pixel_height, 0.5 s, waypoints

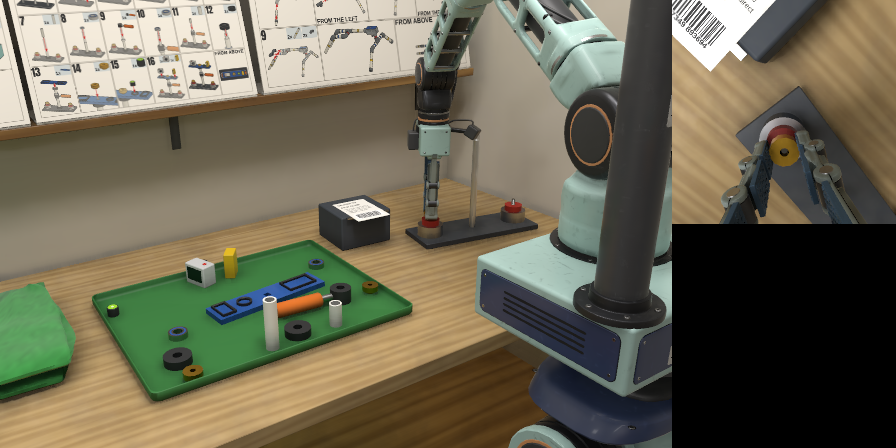R 190 490 1345, 0 100 0, 2 0 100, 27. Base. Camera 568, -1 36 93, 100 2 0

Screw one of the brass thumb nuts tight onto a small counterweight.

R430205078499627500473
